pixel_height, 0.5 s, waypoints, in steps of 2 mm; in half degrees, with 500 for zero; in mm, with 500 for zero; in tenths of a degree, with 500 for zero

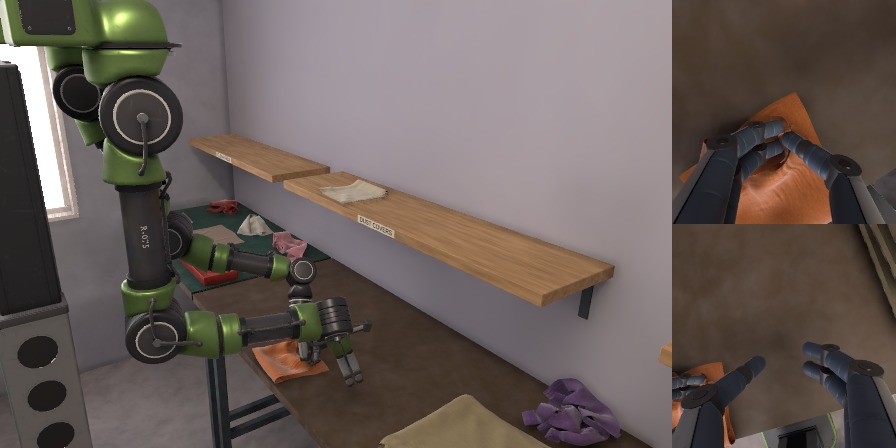R 33 739 1060, 27 94 19, 29 11 -95, 40, tips 0 -29 145, 12 28 147, -12 28 147. L -65 803 1203, 18 98 3, -19 6 -98, 0, tips 0 6 144, 12 -9 145, -12 -6 145. Base. Camera 1607, 0 33 94, 100 0 0

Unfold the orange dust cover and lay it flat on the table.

R349370434500500500499t500500500i500500500m500500500 L310355407t500498502i500508502m500504502 B500500500
